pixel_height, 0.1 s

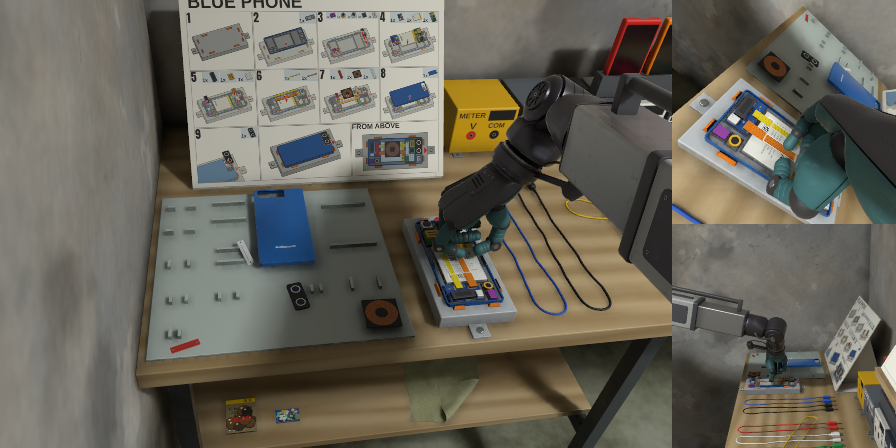R 216 555 593, 15 99 -1, -98 15 -16, 0, tips 17 35 104, 18 61 104, 7 36 87, -8 31 78, -18 32 70. Base. Camera 588, 4 65 76, 100 -6 0

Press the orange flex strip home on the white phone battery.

R468256033500500500501t500499500i500500500m500500500r500500499l500500501 B500500500
